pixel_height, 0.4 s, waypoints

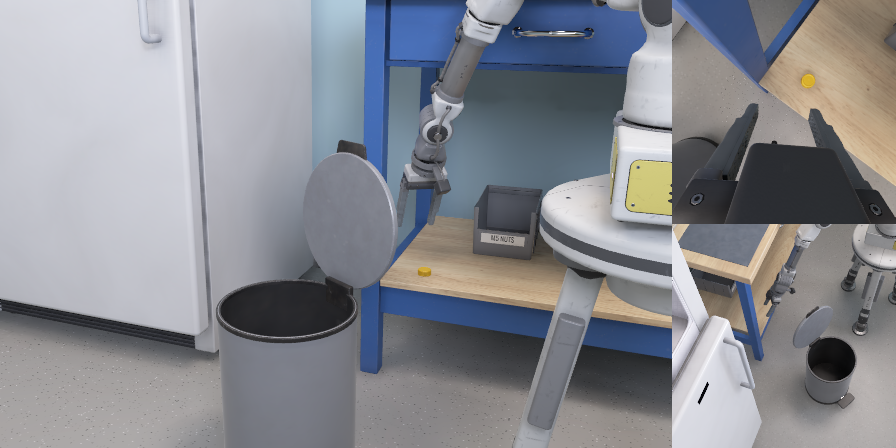R 172 447 1418, -9 92 39, 98 1 20, 60. Camera 607, 0 31 95, 100 0 0

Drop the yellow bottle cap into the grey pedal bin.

R429255056511489501500
